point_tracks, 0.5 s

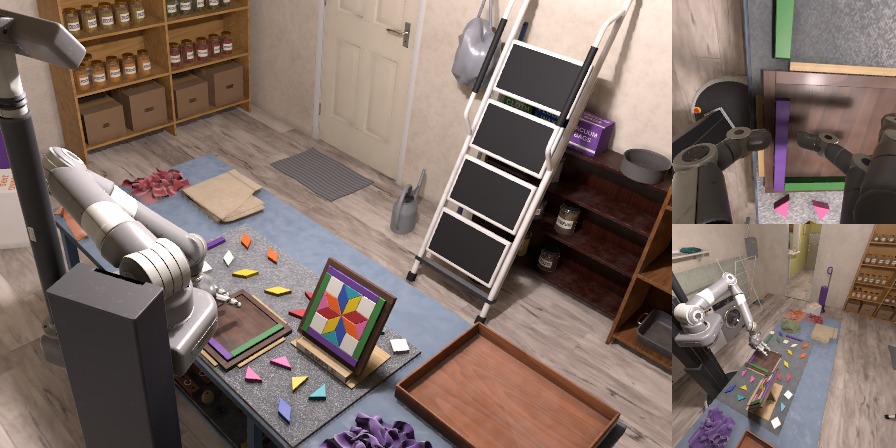R -410 293 1934, -2 80 60, 72 -41 56, 30, tips 0 -27 158, 30 123 159, 0 25 161, -30 123 159. Base. Camera 1435, 6 -82 -57
0: (194.0, 291.2, 1.862)
1: (191.6, 324.6, 1.920)
2: (205.5, 316.4, 1.948)
3: (0.000, -0.027, 0.158)
4: (0.030, 0.123, 0.159)
5: (0.000, 0.025, 0.161)
6: (-0.030, 0.123, 0.159)
base: (0.000, 0.000, 0.000)

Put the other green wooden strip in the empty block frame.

0: (167.9, 268.4, 1.940)
1: (166.3, 301.2, 1.998)
2: (180.2, 293.7, 2.026)
3: (0.000, -0.028, 0.158)
4: (0.030, 0.124, 0.158)
5: (0.000, 0.026, 0.161)
6: (-0.030, 0.124, 0.158)
